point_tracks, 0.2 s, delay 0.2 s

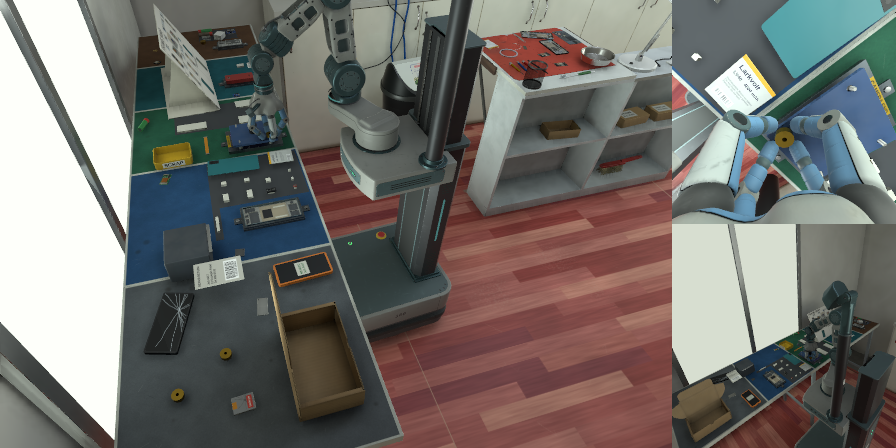R -223 -306 1536, 0 70 72, -39 -66 64, 29, tips 0 -25 157, 25 0 157, 0 24 157, -24 0 157. Base. Camera 933, 0 -70 -71
0: (264.9, 100.6, 1.450)
1: (271.0, 136.2, 1.520)
2: (266.7, 128.4, 1.552)
3: (0.000, -0.025, 0.157)
4: (0.025, 0.000, 0.157)
5: (0.000, 0.024, 0.157)
6: (-0.024, 0.000, 0.157)
base: (0.000, 0.000, 0.000)

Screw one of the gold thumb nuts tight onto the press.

0: (265.1, 100.4, 1.451)
1: (276.3, 132.9, 1.533)
2: (261.5, 131.3, 1.539)
3: (0.000, -0.026, 0.157)
5: (0.000, 0.026, 0.157)
6: (-0.025, 0.000, 0.157)
